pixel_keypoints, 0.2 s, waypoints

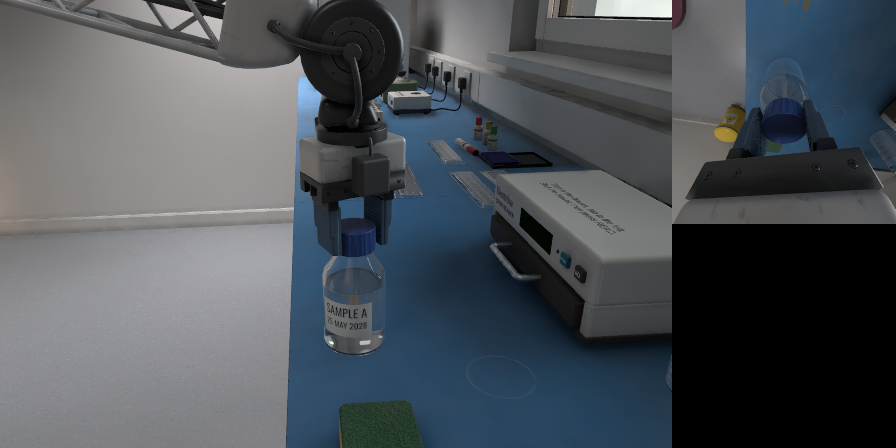R 18 10 562, 2 93 38, 89 -19 41, 45. Camera 356, -2 -93 -38

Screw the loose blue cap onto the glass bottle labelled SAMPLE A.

R515361507491528528541523486
